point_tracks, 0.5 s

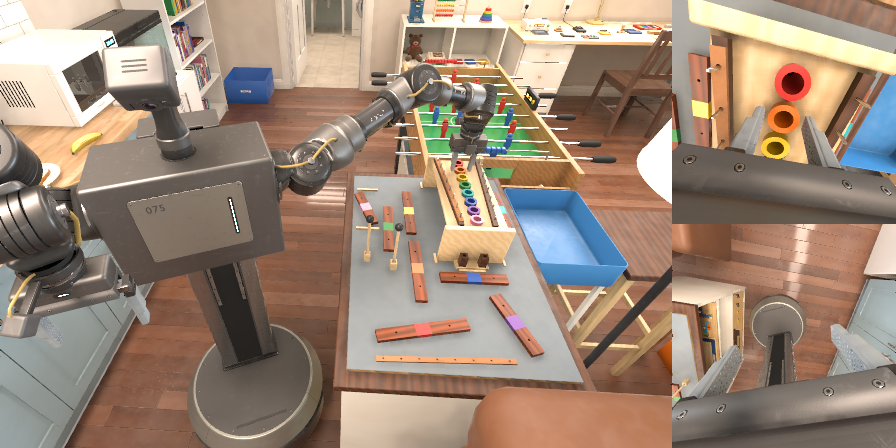R -356 154 553, 0 74 67, -95 22 -24, 110. L 437 -198 1274, 0 74 67, 100 4 -4, 47. Base. Camera 866, 0 -74 -67
0: (59.3, 273.6, 0.472)
1: (145.6, 313.1, 0.568)
2: (51.0, 337.7, 0.537)
10: (468.7, 135.3, 1.193)
11: (469.9, 166.6, 1.272)
12: (450.5, 165.9, 1.275)
base: (0.000, 0.000, 0.000)

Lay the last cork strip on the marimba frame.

0: (58.8, 273.8, 0.472)
1: (145.2, 313.3, 0.568)
2: (50.6, 338.0, 0.537)
10: (474.2, 121.7, 1.115)
11: (473.0, 156.3, 1.193)
12: (456.7, 154.9, 1.199)
